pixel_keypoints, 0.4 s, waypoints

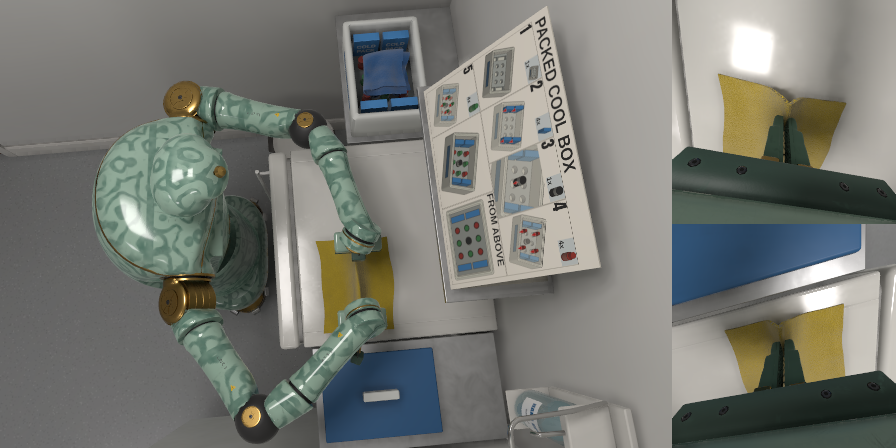R 61 244 1194, 0 21 98, -100 6 -1, 4. L 51 63 1231, -1 20 98, 100 -6 2, 4. Base. Camera 1277, 0 -21 -98

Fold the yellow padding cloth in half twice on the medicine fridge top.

R533619479534622481527623481 L528499479527513481521514481 B500500500
